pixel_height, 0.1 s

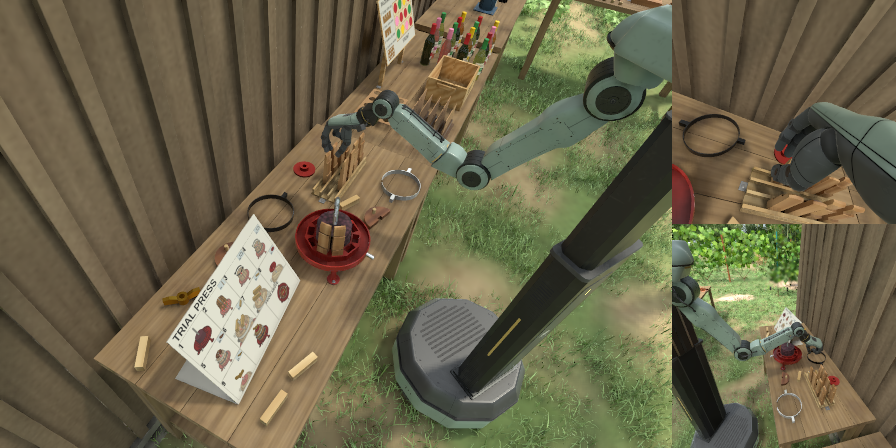R 69 916 1136, -15 98 -11, -79 -5 61, 22, tips 19 36 149, 31 77 150, 8 77 150, -14 48 80. Base. Camera 1158, 6 75 65, 100 -8 0

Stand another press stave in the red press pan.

R330144224501489500500t500500500i500500500m500500500r500500500 B500500500
